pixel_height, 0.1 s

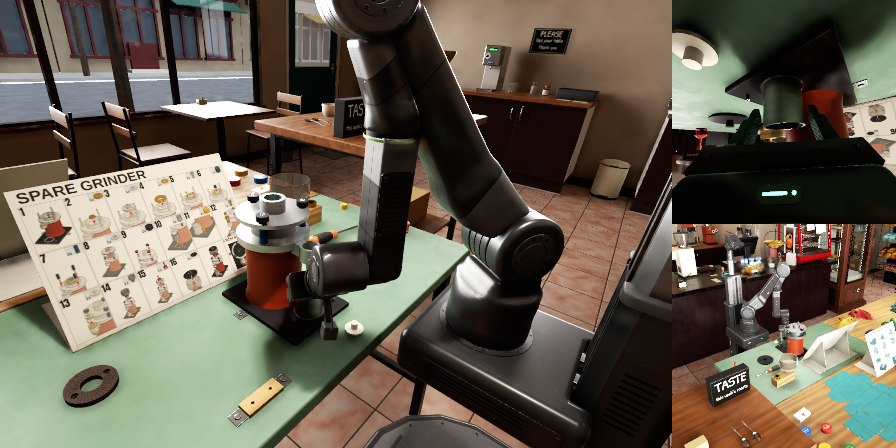R -31 454 618, -21 71 68, -95 0 -30, 68. Base. Camera 515, 2 43 90, 100 -5 0

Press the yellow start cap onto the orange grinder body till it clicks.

R310291070 B500500500
